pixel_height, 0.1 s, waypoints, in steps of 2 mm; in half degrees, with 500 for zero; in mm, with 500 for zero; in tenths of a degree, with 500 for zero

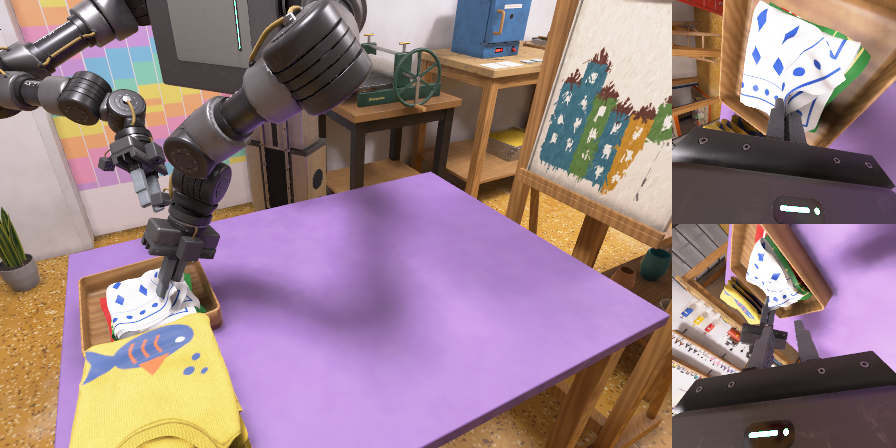R -356 387 716, 36 63 -68, 17 68 72, 29. L -296 475 565, -37 88 -29, 69 47 55, 3. Base. Camera 1335, 0 52 85, 100 0 0

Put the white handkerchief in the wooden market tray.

R150199476501500502500 L165288430498500503497 B500500500
